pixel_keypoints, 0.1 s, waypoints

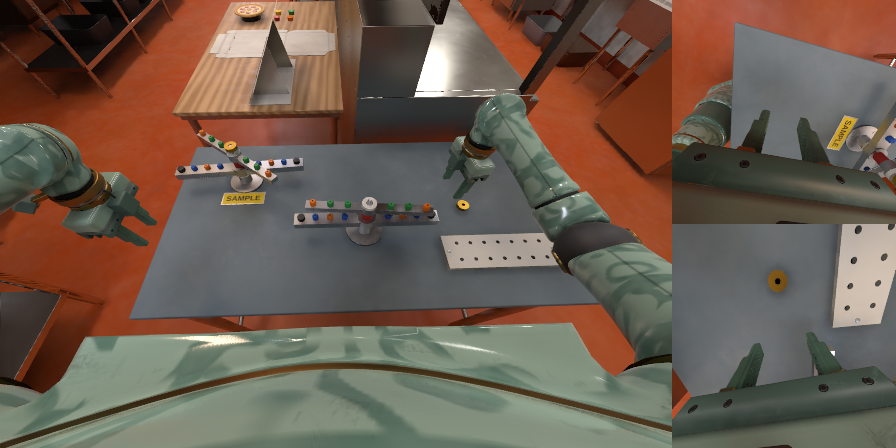R 324 -109 644, 0 51 86, 16 85 -51, 61. L -404 15 490, 2 51 86, -4 -86 51, 39. Base. Camera 616, 0 -51 -86

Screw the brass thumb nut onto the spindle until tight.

R656410581626439566639471571 L258457499314491499303528498 B500501500
